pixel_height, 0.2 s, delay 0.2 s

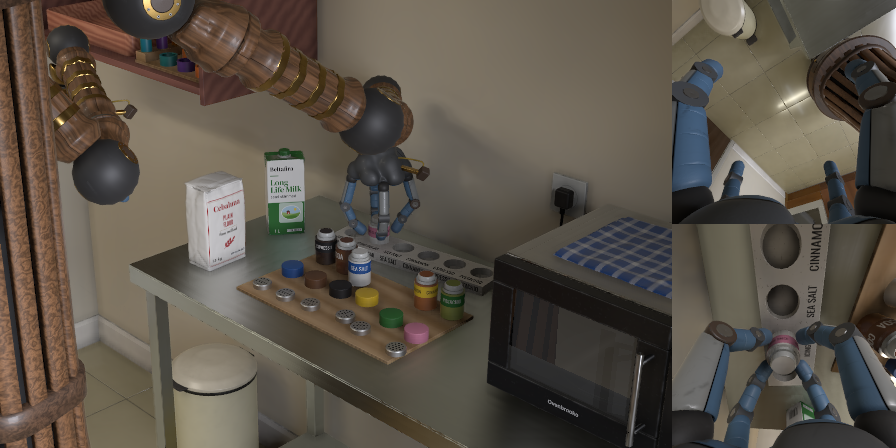R 91 935 2127, 0 100 0, -100 0 -9, 50, tips 0 -35 178, 35 0 178, 0 35 178, -35 0 178. L -514 826 2089, 0 100 0, 86 0 -52, 195, tips 0 110 179, 110 0 179, 0 -110 179, -110 0 179. Camera 988, 0 40 92, 100 0 0

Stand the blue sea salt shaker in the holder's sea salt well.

R376208098500501500503t500499501i502500501m500502500r499500500 L080183162500500500500
